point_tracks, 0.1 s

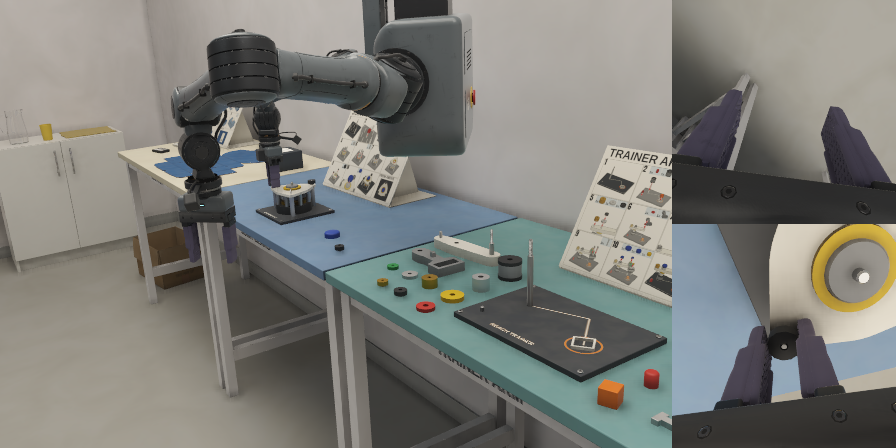R -199 -133 2181, 7 95 30, 38 25 -89, 24. L -238 60 1313, 7 95 30, -96 -1 26, 67. Base. Camera 601, -7 -95 -30
0: (269.3, 145.0, 2.146)
1: (271.1, 180.4, 2.201)
2: (275.1, 183.1, 2.162)
10: (204.1, 194.2, 1.277)
11: (191.7, 253.4, 1.324)
12: (233.0, 254.4, 1.301)
base: (0.000, 0.000, 0.000)

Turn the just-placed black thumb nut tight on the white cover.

0: (269.3, 145.0, 2.146)
1: (273.6, 180.9, 2.191)
2: (272.5, 182.5, 2.172)
10: (204.0, 193.9, 1.277)
11: (191.6, 253.1, 1.324)
12: (232.9, 254.1, 1.301)
